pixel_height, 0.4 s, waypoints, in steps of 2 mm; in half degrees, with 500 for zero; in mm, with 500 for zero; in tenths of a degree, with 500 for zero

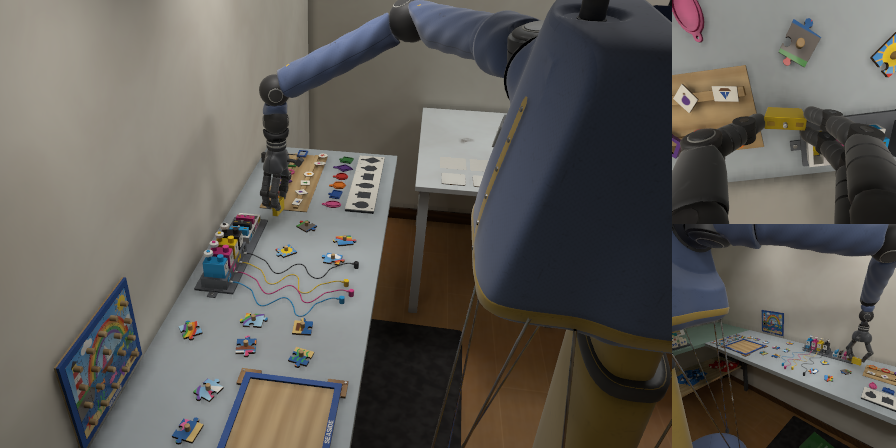R -171 970 1696, -1 100 -1, -34 -1 -94, 47, tips 0 -35 176, 15 35 178, -15 34 178. Base. Camera 1842, 1 53 85, 100 -1 0

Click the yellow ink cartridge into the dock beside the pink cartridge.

R268191451500552500485t500518495i500485496m500487497 B500500500
